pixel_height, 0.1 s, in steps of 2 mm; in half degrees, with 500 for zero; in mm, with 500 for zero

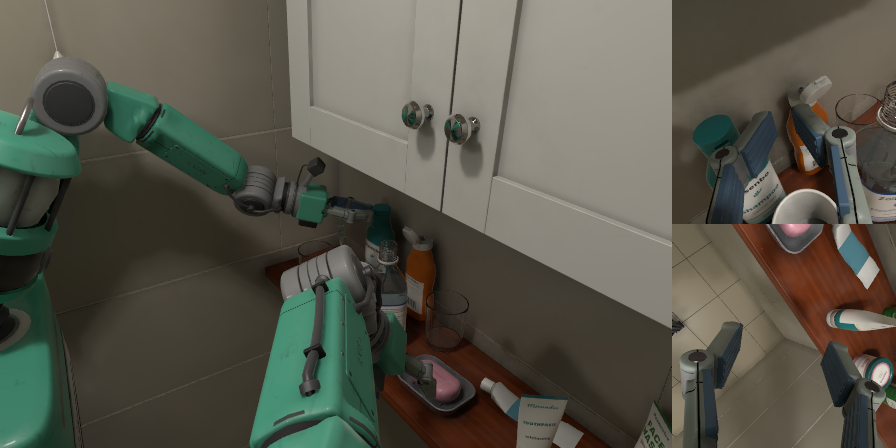R 80 462 478, 40 86 30, 90 -32 -29, 62. L 58 407 885, 97 23 3, 4 0 -100, 15. Camera 1764, 0 44 90, 100 0 0

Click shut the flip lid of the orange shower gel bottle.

R401387650483464488500 L373218676500509498500
